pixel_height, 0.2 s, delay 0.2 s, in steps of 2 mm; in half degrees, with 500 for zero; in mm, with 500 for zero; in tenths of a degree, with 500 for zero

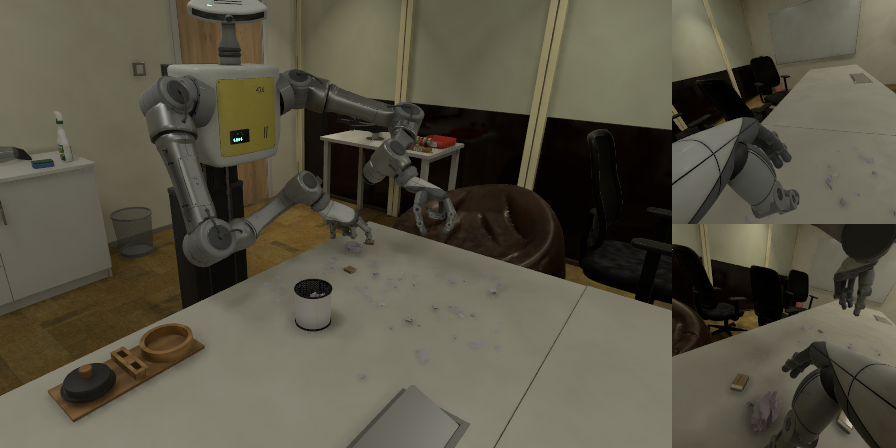R 59 556 1294, 21 92 34, 93 -7 -37, 100, tips 9 -7 133, 26 109 135, 6 109 135, -11 44 71. L 270 442 1086, 5 90 -44, -100 8 4, 38, tips 14 -23 134, 26 -78 135, 7 -78 135, -11 -44 71. Base. Camera 1365, 1 37 93, 100 -2 0

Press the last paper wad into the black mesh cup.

R349237399500500500495t501505500i500496500m500497500r500500500 L433228461500500500501t500500500i500501500m500499500r500500500 B500500500
